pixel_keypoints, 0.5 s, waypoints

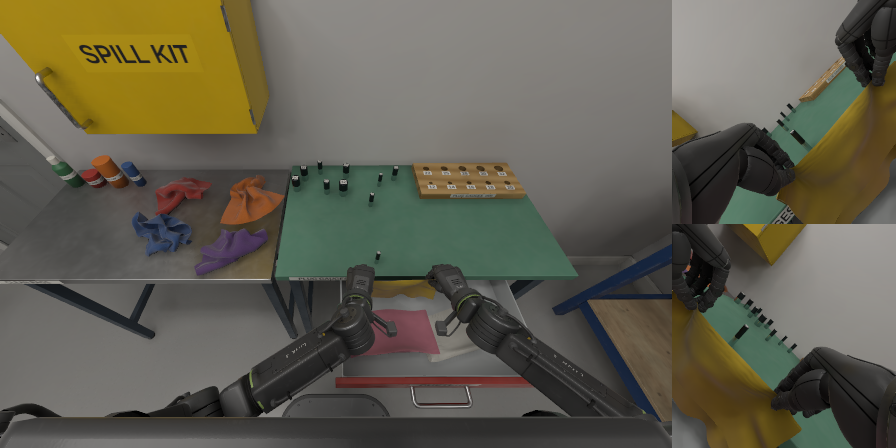R 247 146 671, -8 23 97, -19 -96 21, 0, tips 12 33 106, 15 45 106, 2 43 107, -11 38 102, -24 40 92. L 78 147 672, 9 23 97, -19 96 -21, 0, tips 13 -37 103, 17 -47 106, 3 -46 104, -11 -41 103, -23 -43 92. Base. Head 0 52. Camera 1496, 0 -61 -79

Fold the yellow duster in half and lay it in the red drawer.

R616581508593588507591577507t503525490i501485494m502492496r500500500l500500500 L530582508t502488495i500511496m501503498r500499500l500499500 B500501500 E496500
